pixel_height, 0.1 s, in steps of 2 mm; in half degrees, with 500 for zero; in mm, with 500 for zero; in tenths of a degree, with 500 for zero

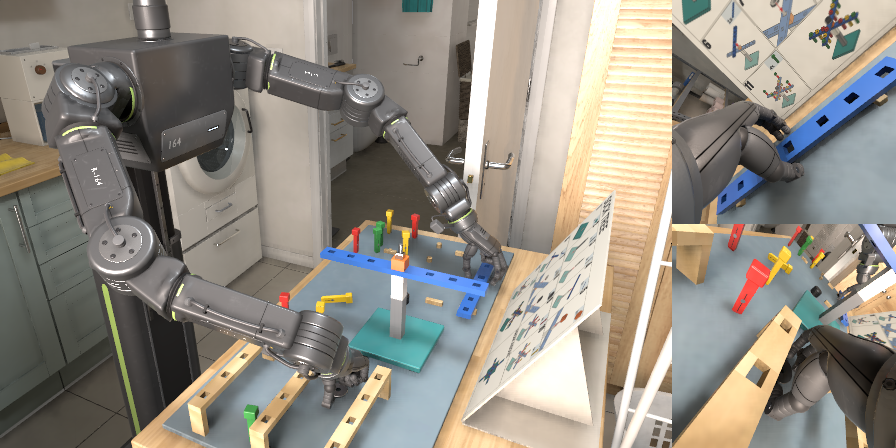R -5 629 680, 0 100 0, 45 0 90, 26, tips 13 12 91, 13 66 91, 5 36 63, -8 34 56, -18 33 50. L 308 604 1006, 0 100 0, -89 0 45, 42, tips 13 -12 105, 20 -67 106, 5 -67 106, -9 -34 55, -18 -32 50. Base. Camera 1476, -1 43 91, 100 2 0

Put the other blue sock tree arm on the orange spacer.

R338392423500500500501t500500500i500500500m500500500r500500500l500500500 L481276435500500500493t500495500i500505500m500506500r500500499l501500499 B500500500
